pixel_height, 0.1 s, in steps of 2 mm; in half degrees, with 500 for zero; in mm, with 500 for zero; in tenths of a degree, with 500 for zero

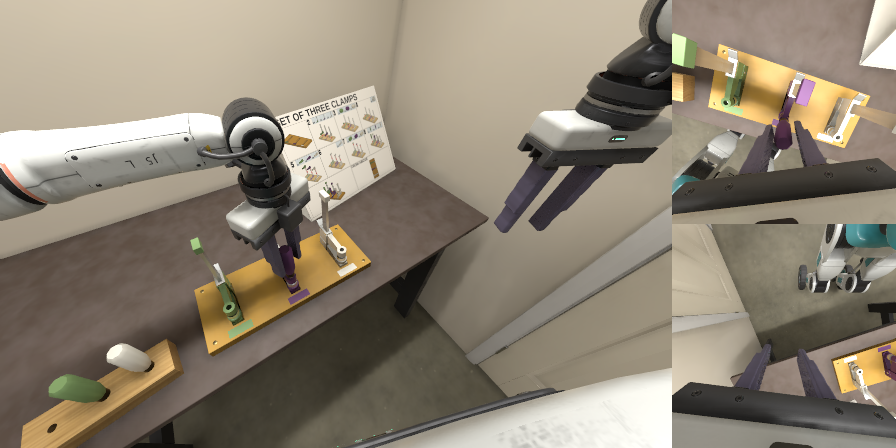R 301 267 264, 0 100 0, -100 0 -8, 50. L -96 378 266, 0 100 0, 52 0 85, 39. Base. Camera 1335, 0 72 70, 100 0 0

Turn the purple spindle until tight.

R521221534 L286260478500446500500 B500500500
